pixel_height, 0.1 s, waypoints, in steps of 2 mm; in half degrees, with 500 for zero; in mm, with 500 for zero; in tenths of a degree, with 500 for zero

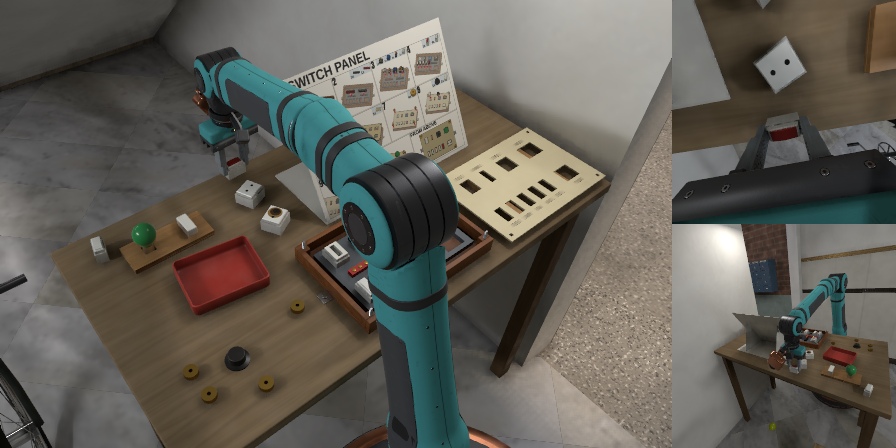R -207 825 961, 0 100 0, -75 0 -66, 43. Base. Camera 1710, 1 72 69, 100 -2 0

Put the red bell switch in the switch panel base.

R234158463500500499491 B500499501
